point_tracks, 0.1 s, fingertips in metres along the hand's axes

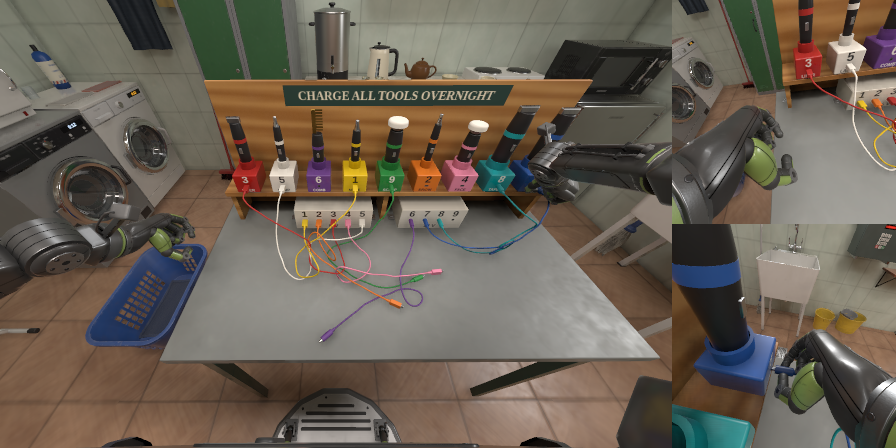R 590 -93 659, 10 25 96, 99 6 -12, 1, tips 16 34 107, 19 54 109, 6 45 63, -10 42 56, -22 41 51. L -333 49 525, 44 50 74, 28 71 -65, 17, tips 17 -24 106, 17 -69 108, 7 -43 74, -10 -40 66, -21 -40 59. Base. Head 0 46. Camera 557, 0 -70 -72
0: (573.1, 172.2, 0.544)
1: (531.7, 191.2, 0.660)
2: (539.4, 191.5, 0.658)
3 thumb: (0.016, 0.034, 0.107)
4 index: (0.019, 0.054, 0.109)
5 middle: (0.006, 0.045, 0.063)
6 ring: (-0.010, 0.042, 0.056)
7 little: (-0.022, 0.041, 0.051)
10: (136.9, 217.1, 0.436)
11: (192.1, 250.1, 0.513)
12: (194.1, 238.0, 0.537)
13 thumb: (0.017, -0.024, 0.106)
14 index: (0.017, -0.069, 0.108)
15 middle: (0.007, -0.043, 0.074)
16 ring: (-0.010, -0.040, 0.066)
17 little: (-0.021, -0.040, 0.059)
base: (0.000, 0.000, 0.000)
head: (0.000, 0.801)

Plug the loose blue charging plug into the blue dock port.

0: (572.4, 171.2, 0.545)
1: (531.3, 190.4, 0.661)
2: (538.8, 190.6, 0.659)
3 thumb: (0.021, 0.055, 0.092)
4 index: (0.025, 0.029, 0.090)
5 middle: (0.006, 0.045, 0.062)
6 ring: (-0.011, 0.042, 0.057)
7 little: (-0.021, 0.041, 0.052)
10: (136.8, 217.0, 0.436)
11: (192.0, 250.1, 0.513)
12: (194.0, 237.8, 0.537)
13 thumb: (0.016, -0.024, 0.107)
14 index: (0.017, -0.070, 0.108)
15 middle: (0.007, -0.044, 0.073)
head: (-0.002, 0.800)
